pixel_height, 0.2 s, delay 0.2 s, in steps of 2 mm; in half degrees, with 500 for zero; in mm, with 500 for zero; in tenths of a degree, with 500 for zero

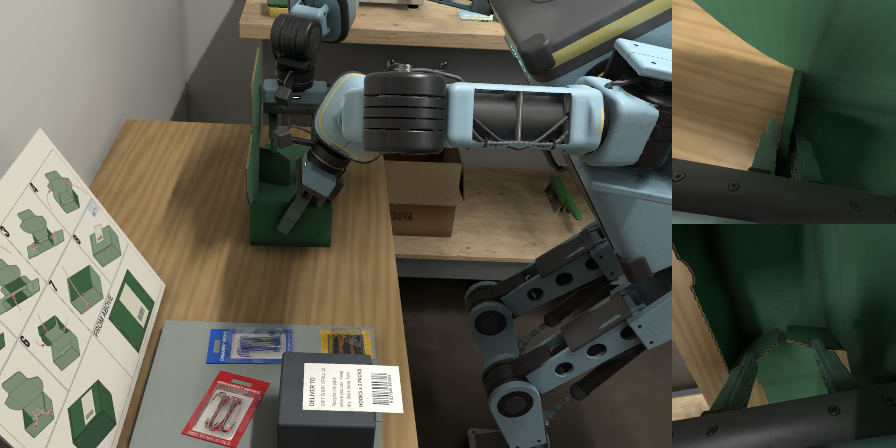R -47 643 1276, 0 100 -1, -100 0 -4, 62. L -51 683 1072, -48 87 -12, -3 12 99, 14. Base. Camera 1450, 3 54 84, 100 -5 0

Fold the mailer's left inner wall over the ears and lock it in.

R293151396501499499501 L280232374490501499497
